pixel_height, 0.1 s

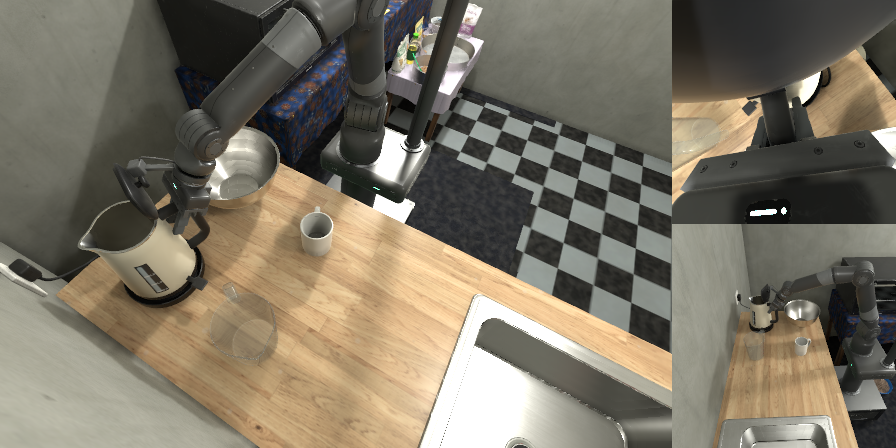R -317 615 382, -44 84 -32, -59 0 81, 24. Camera 772, 4 84 54, 100 -5 0

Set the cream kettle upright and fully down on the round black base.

R175224149500500500524
